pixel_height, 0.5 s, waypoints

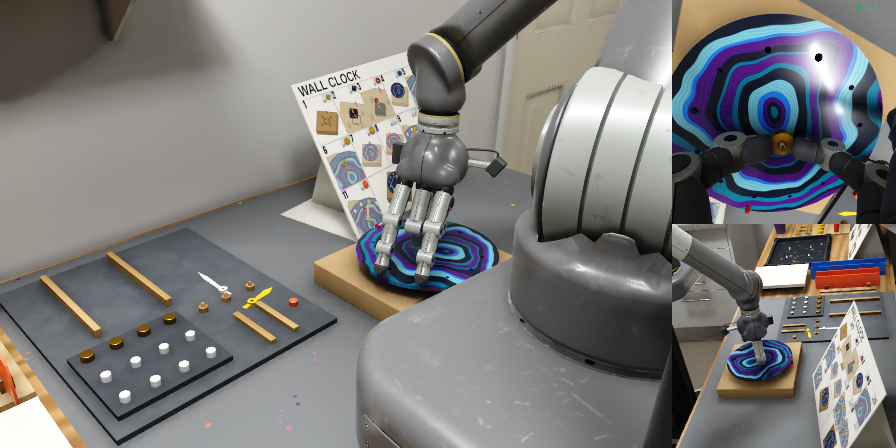R 136 454 844, -4 99 -10, -45 -11 -89, 16, tips 0 -22 157, 30 107 170, 0 17 160, -30 107 170. Base. Camera 529, 0 44 90, 100 1 0

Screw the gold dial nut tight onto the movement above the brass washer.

R425243075501622500486t500502499i500493503m500496498r500495503 B500500500
